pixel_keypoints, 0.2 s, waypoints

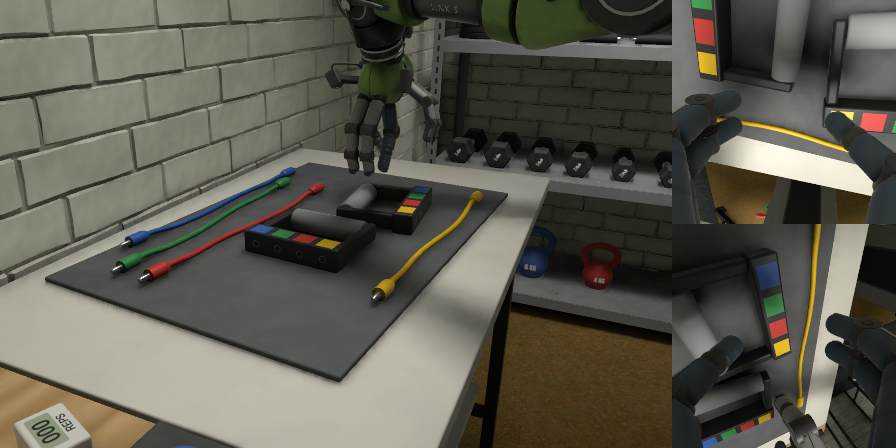R 115 -137 963, 30 95 3, 84 -25 -47, 63, tips 0 -41 145, 12 40 146, -12 40 146. L 54 -89 846, -10 98 18, 44 -12 89, 64, tips 0 41 145, 12 -40 146, -12 -40 146. Base. Camera 349, 1 -93 -36

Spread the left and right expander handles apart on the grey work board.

R547270499545387500593361498t500500500i500500500m500500500 L545280499547406501523408496t500500500i500500500m500500500 B531536489
